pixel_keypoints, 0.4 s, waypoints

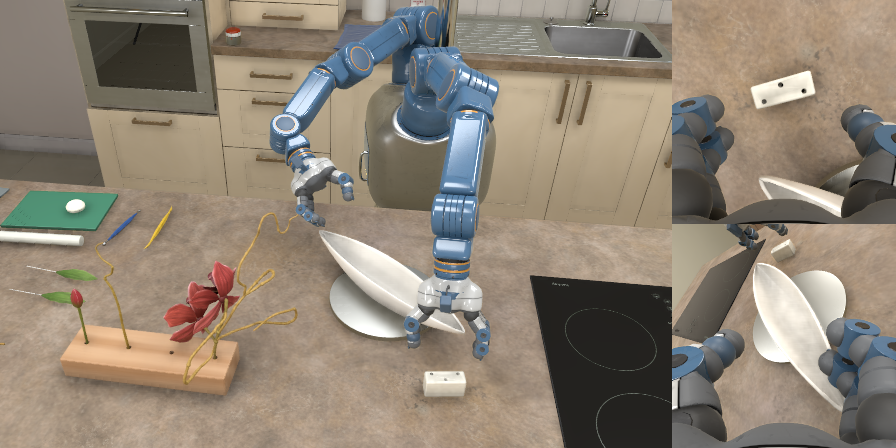R -11 -40 1329, 49 76 -44, -78 60 17, 60, tips 0 -42 116, 15 41 117, -15 40 117. L 190 200 1069, -3 98 20, -98 -7 20, 87, tips 0 56 116, 15 -54 118, -15 -54 118. Camera 871, 1 -82 -57

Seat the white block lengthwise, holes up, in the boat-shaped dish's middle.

R468410500509452500478488500t500500500i500500500m500500500 L613583498577683487643688503t500500500i500500500m500500500
